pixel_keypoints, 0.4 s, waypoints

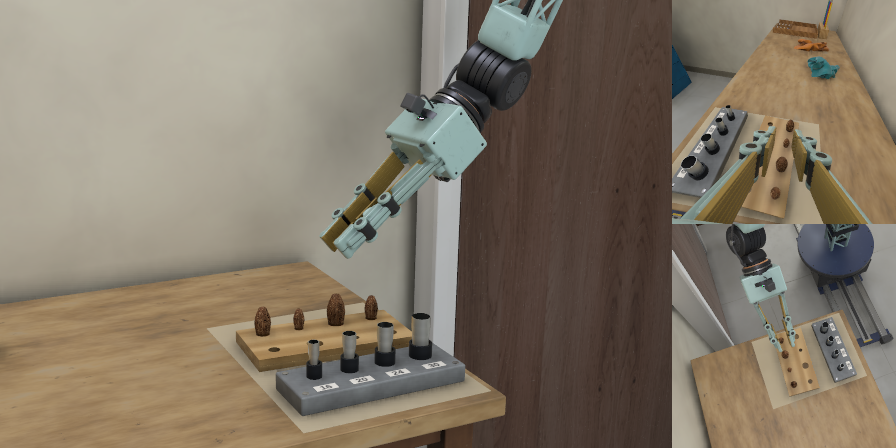R 12 17 1349, -67 72 -19, -48 -22 85, 30. Camera 1311, 1 -96 -27

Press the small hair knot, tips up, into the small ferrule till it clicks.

R542480502494575504478561505
